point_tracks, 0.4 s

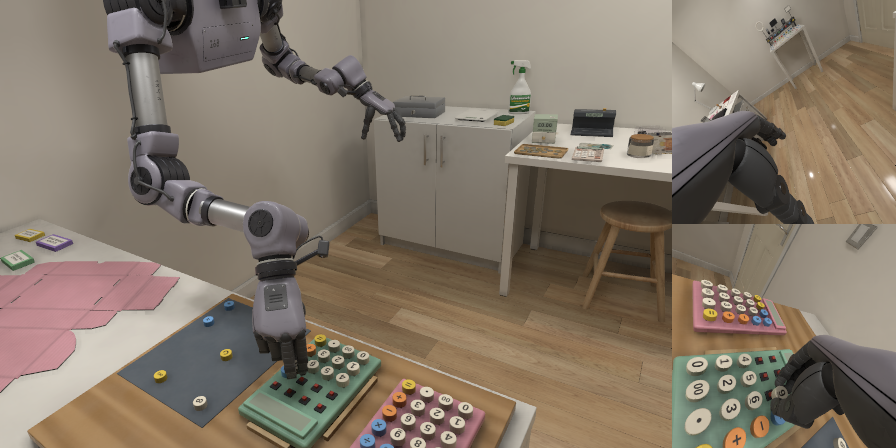R -61 220 759, 8 90 42, 12 41 -90, 14, tips 15 32 124, 22 60 126, 5 60 125, -12 42 56, -28 40 51. L 142 -271 1476, 8 90 42, -91 -10 39, 96, tips 15 12 123, 26 -105 124, 5 -106 125, -16 -106 122, -40 -102 103. Base. Camera 588, -8 -90 -42
0: (287.3, 298.4, 0.708)
1: (295.8, 354.4, 0.774)
2: (296.9, 368.7, 0.744)
3: (0.015, 0.032, 0.124)
4: (0.022, 0.060, 0.126)
5: (0.005, 0.060, 0.125)
6: (-0.012, 0.042, 0.056)
7: (-0.028, 0.040, 0.051)
10: (379.2, 96.0, 1.426)
11: (363.2, 134.8, 1.499)
12: (398.9, 136.0, 1.454)
13: (0.015, 0.012, 0.123)
14: (0.026, -0.105, 0.124)
15: (0.005, -0.106, 0.125)
16: (-0.016, -0.106, 0.122)
17: (-0.040, -0.102, 0.103)
base: (0.000, 0.000, 0.000)

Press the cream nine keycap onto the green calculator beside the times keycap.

0: (291.0, 303.9, 0.711)
1: (299.5, 362.2, 0.771)
2: (300.2, 371.0, 0.753)
3: (0.016, 0.042, 0.121)
4: (0.021, 0.054, 0.124)
5: (0.005, 0.056, 0.123)
7: (-0.027, 0.040, 0.051)
10: (379.2, 96.0, 1.426)
11: (363.1, 134.9, 1.499)
12: (398.8, 136.1, 1.454)
